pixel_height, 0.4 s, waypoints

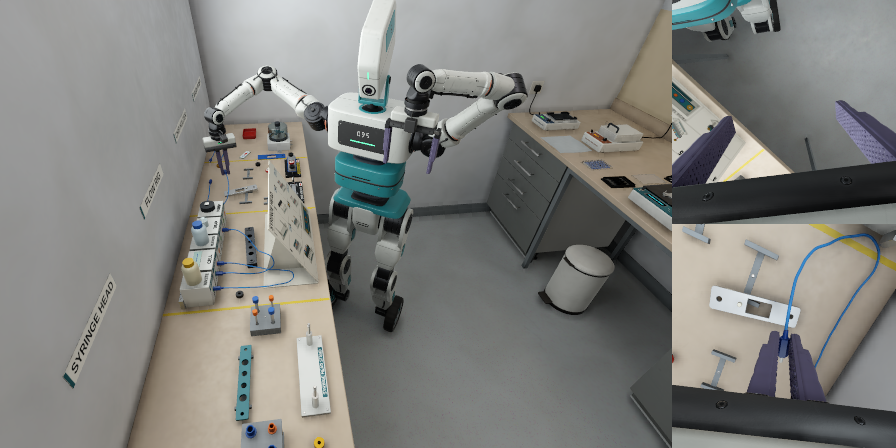R -480 868 1427, 0 100 0, -92 0 -40, 13. L 232 576 1009, 0 100 0, 90 0 -43, 128. Base. Camera 985, 1 63 78, 100 -2 0

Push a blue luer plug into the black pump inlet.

R231180117499449500487 L406163409 B500500500
